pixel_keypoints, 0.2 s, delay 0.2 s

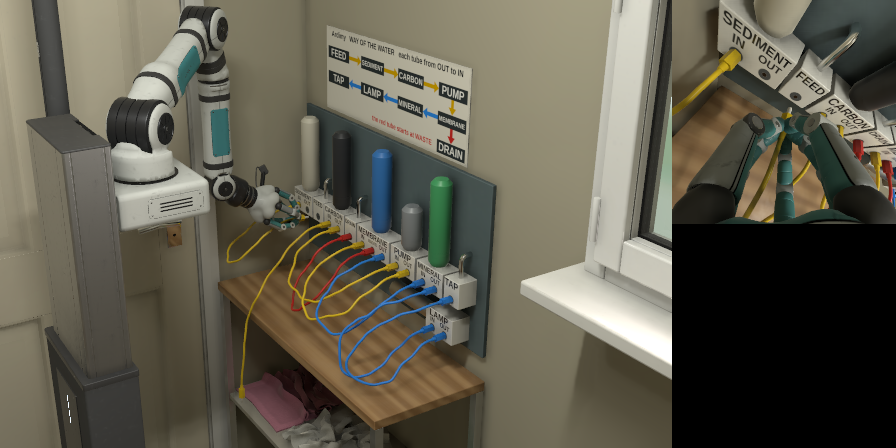R -114 -19 2537, 73 32 60, 35 58 -73, 7, tips 0 -10 146, 9 -3 144, 7 9 146, -7 12 146, -11 -5 145. Base. Camera 1956, -1 -93 -38

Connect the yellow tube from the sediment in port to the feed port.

R424467501457482502461494499t500522485i474508479m482475476r517474477l527510478 B500500500
